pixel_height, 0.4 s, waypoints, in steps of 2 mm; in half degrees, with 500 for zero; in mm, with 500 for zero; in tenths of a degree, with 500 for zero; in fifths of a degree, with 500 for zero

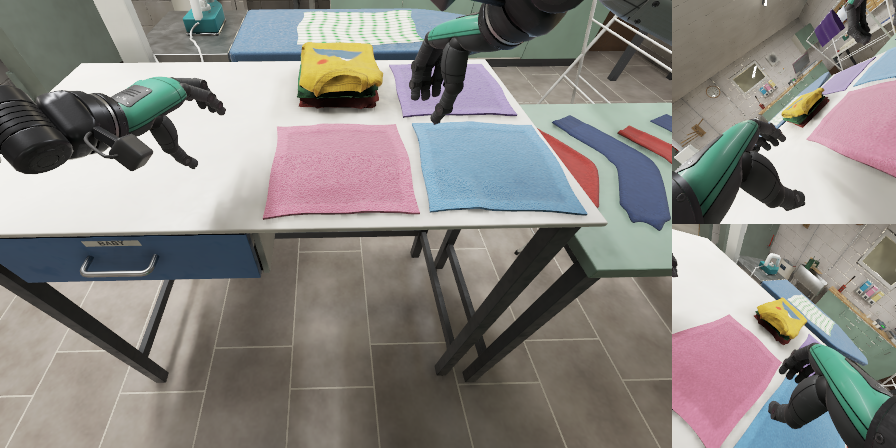R 135 242 438, -10 99 6, -26 -8 96, 43, tips 15 18 124, 21 76 125, 4 75 126, -13 76 122, -28 78 110. L -206 290 428, 20 86 46, -36 50 -79, 79, tips 15 0 125, 21 -94 126, 4 -95 125, -12 -94 121, -28 -95 107. Base. Head 0 42. Camera 1283, 0 76 65, 100 0 0

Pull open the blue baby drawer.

R428101520500500500501t500500500i500500500m500500500l500500500 L143150495509485497486t500492500i500508500m500508500r500508500l500506502 B500500500
